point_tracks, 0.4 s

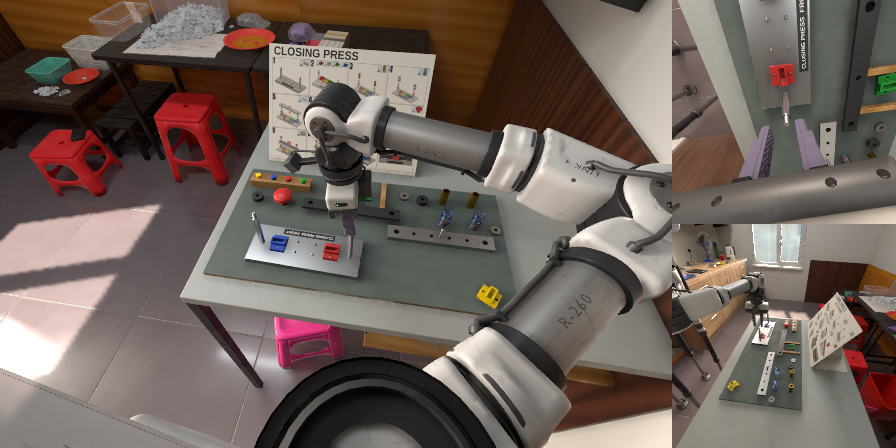R 27 -4 597, 13 64 76, 8 -77 63, 28. Base. Camera 1409, 0 -63 -78
0: (341.7, 172.3, 0.506)
1: (348.6, 230.6, 0.582)
2: (349.7, 211.3, 0.613)
base: (0.000, 0.000, 0.000)

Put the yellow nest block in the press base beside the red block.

0: (402.1, 185.5, 0.490)
1: (401.9, 243.2, 0.566)
2: (393.1, 223.5, 0.597)
